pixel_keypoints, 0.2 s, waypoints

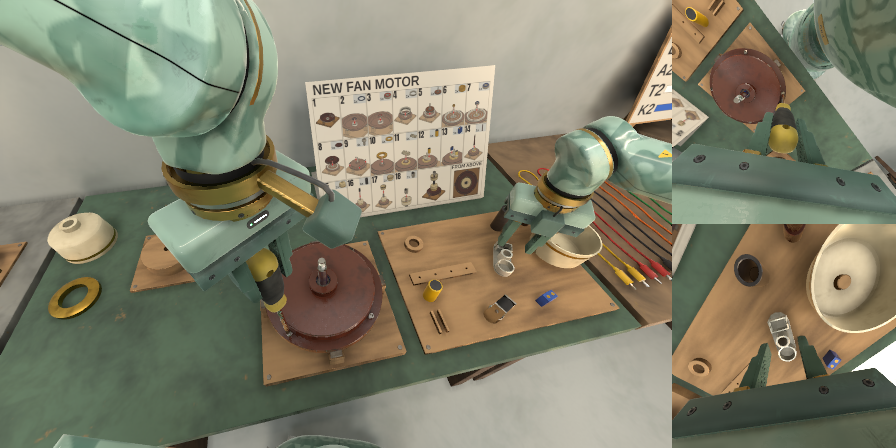R 351 36 531, 0 64 77, 92 30 -25, 39. L -73 55 288, 1 66 75, -68 56 -48, 31. Base. Head 6 50. Camera 495, 0 -64 -77

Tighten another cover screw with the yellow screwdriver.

R716461500662519500695533500 L400454519416598522446560505 B500500500 E500500
